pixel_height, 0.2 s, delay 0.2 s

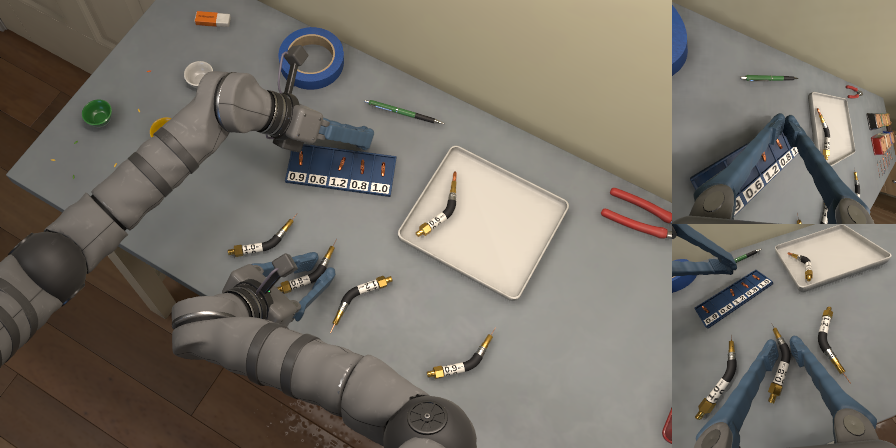R -65 1158 430, 54 64 55, 72 0 -70, 20. L 8 1130 645, 76 64 12, 56 -55 -62, 0. Camera 1177, -3 92 40, 100 3 0

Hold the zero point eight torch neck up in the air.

R317271016500500500481 L362137047
